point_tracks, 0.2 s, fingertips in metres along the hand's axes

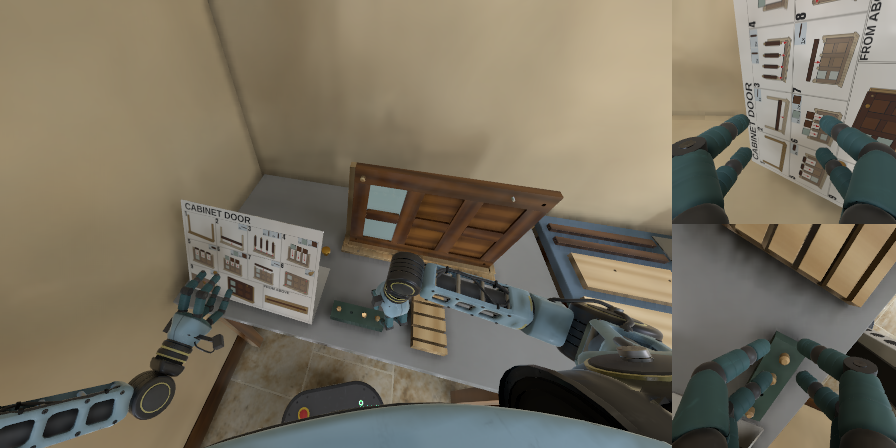R 137 240 616, -1 64 77, 27 74 -61, 24, tips 19 -21 131, 19 20 131, -19 20 131, -19 -20 131. L -300 153 558, 23 -75 62, 0 64 77, 66, tips 18 41 131, 19 -41 131, -19 -41 131, -19 41 131. Base. Camera 1463, 0 -64 -77
0: (393.8, 293.0, 0.523)
1: (381.5, 302.6, 0.629)
2: (388.1, 318.5, 0.602)
3 thumb: (0.019, -0.021, 0.131)
4 index: (0.019, 0.020, 0.131)
5 middle: (-0.019, 0.020, 0.131)
6 ring: (-0.019, -0.020, 0.131)
10: (183.1, 335.7, 0.484)
11: (221.4, 291.5, 0.591)
12: (207.0, 276.8, 0.525)
13 thumb: (0.018, 0.041, 0.131)
14 index: (0.019, -0.041, 0.131)
15 middle: (-0.019, -0.041, 0.131)
16 ring: (-0.019, 0.041, 0.131)
base: (0.000, 0.000, 0.000)

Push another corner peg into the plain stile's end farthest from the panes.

0: (393.8, 293.4, 0.525)
1: (381.5, 302.9, 0.631)
2: (388.1, 318.6, 0.604)
10: (183.0, 335.8, 0.484)
11: (221.3, 291.6, 0.591)
12: (207.0, 276.9, 0.525)
15 middle: (-0.019, -0.042, 0.131)
